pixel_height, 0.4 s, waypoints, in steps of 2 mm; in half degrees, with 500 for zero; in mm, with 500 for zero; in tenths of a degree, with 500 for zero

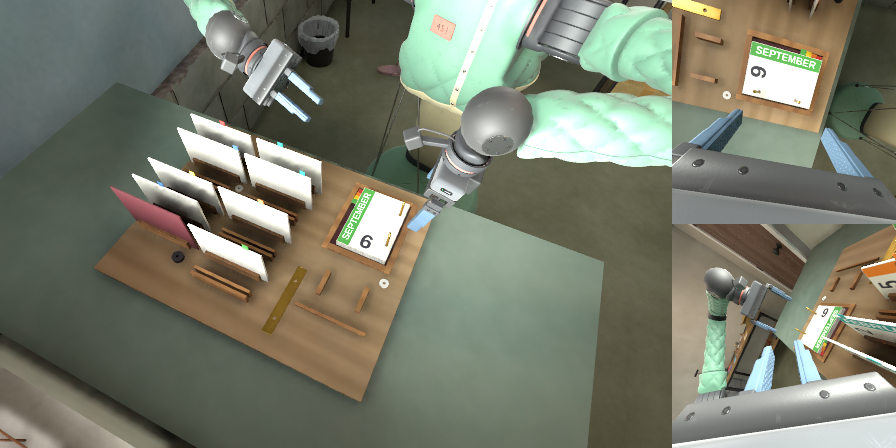R -36 486 558, 75 27 -61, -59 69 -42, 29. L 174 551 400, -22 97 10, 41 0 91, 110. Base. Camera 1530, 2 85 53, 100 -2 0

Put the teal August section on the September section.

R289110517488467541500 L424198489 B500500500
